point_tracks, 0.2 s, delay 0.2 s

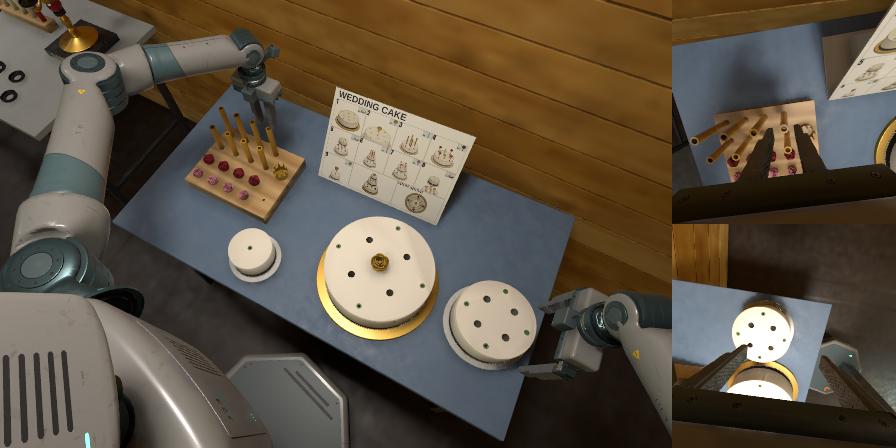R 402 229 786, -9 38 92, -48 79 -37, 128. L -206 -304 1172, 4 44 90, 88 42 -24, 36. Base. Camera 1116, -3 -44 -90
0: (575.7, 330.1, 0.675)
1: (546.9, 305.6, 0.813)
2: (525.5, 372.8, 0.758)
10: (257.3, 90.8, 1.064)
11: (273.7, 124.0, 1.165)
12: (258.1, 117.4, 1.178)
base: (0.000, 0.000, 0.000)

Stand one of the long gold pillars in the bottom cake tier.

0: (575.7, 330.1, 0.675)
1: (546.8, 305.6, 0.813)
2: (525.5, 372.8, 0.758)
10: (260.7, 102.6, 1.102)
11: (276.3, 133.8, 1.203)
12: (261.1, 127.2, 1.216)
